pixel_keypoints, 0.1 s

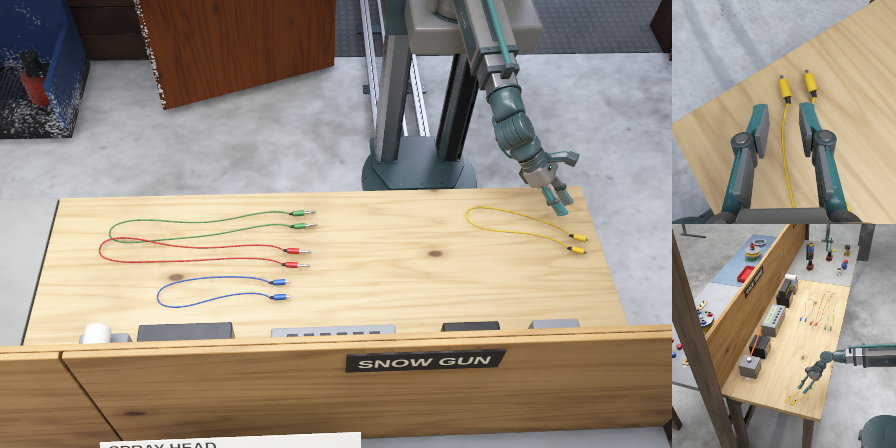R 549 -47 1581, 60 73 32, -51 66 -55, 29. Base. Camera 1328, 2 -59 -81

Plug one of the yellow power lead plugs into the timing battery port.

R700416503728461502720482503 B500500500
